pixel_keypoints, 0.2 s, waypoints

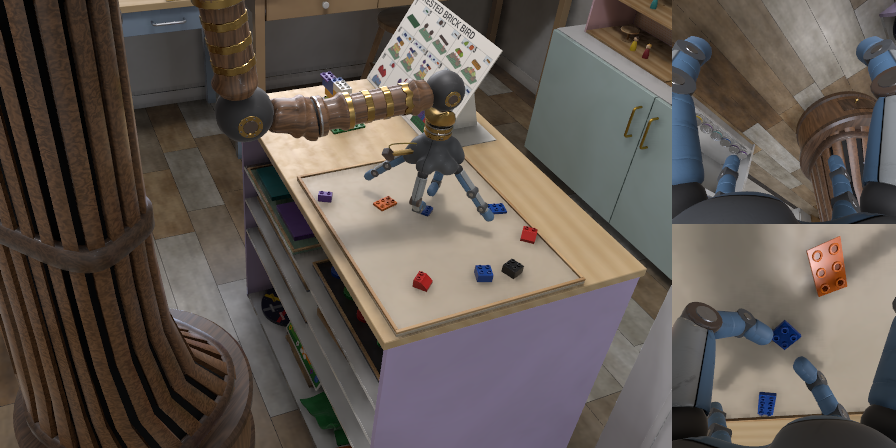R 205 -52 1637, -6 78 63, 46 -53 71, 41, tips 0 -30 163, 146 0 158, 0 30 162, -146 0 157. L -734 -250 2089, -5 78 62, 86 -28 43, 195, tips 0 110 179, 110 0 179, 0 -110 179, -110 0 179. Base. Camera 1787, 5 -78 -62

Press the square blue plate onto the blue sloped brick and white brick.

R595409507583483509592465505t500500500i499500501m500500500r500500500 L241316500 B500500501
